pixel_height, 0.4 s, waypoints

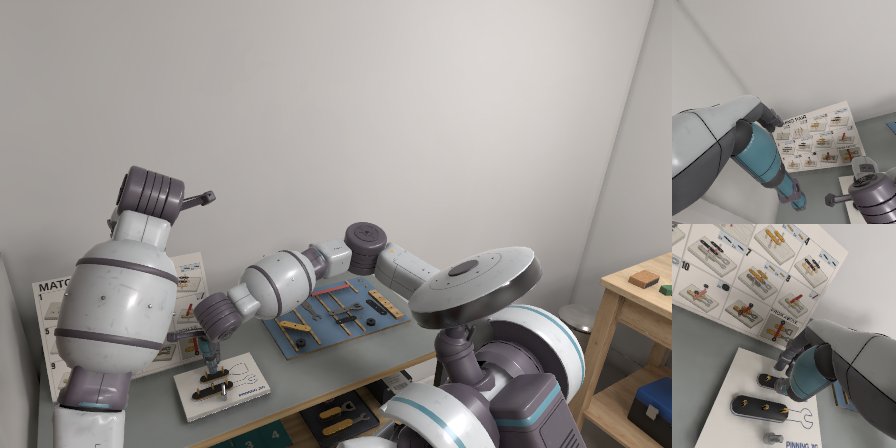R -294 808 931, -1 100 2, -29 -2 96, 12, tips 21 42 153, 34 75 155, 9 74 154. L -367 434 794, -11 97 23, 71 24 -67, 119, tips 22 14 152, 30 -130 154, 6 -130 154. Base. Camera 884, 1 40 92, 100 -3 0

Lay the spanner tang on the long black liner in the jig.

R210353102500500500499t500501500i500499499m500500500 L143258449499499500500 B499500500
